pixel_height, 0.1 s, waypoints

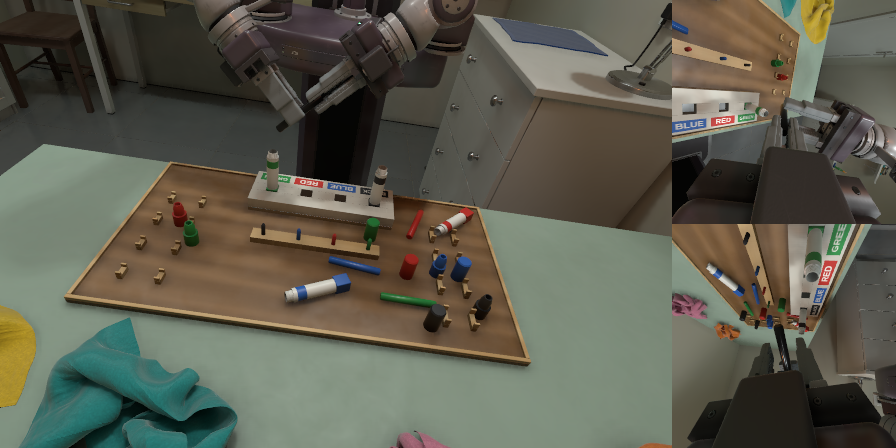R -33 258 547, 67 71 -21, 3 26 96, 34. L 1 236 551, -74 65 -17, -66 -74 8, 11. Base. Camera 465, 8 66 75, 99 -12 0

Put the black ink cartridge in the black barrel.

R290105217500500500500 L317098230500500500489 B501499500
